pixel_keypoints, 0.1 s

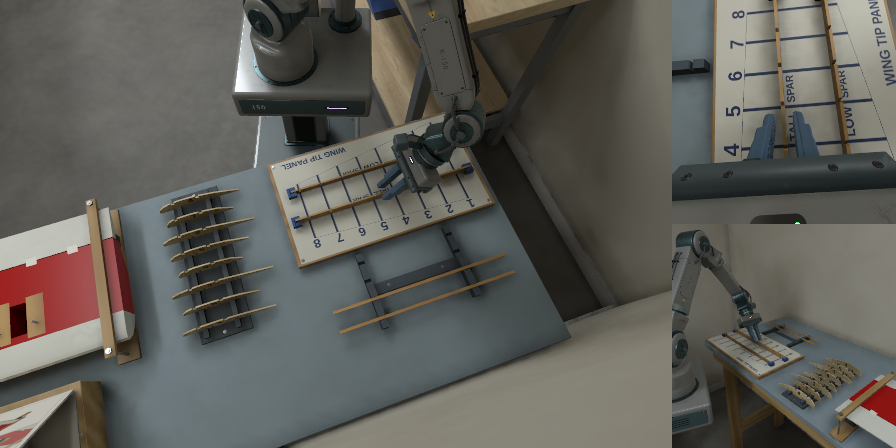R 108 -75 897, -54 48 69, -32 -88 36, 20. Base. Camera 853, -1 -37 -93

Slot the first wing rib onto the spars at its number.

R585392471 B500500500
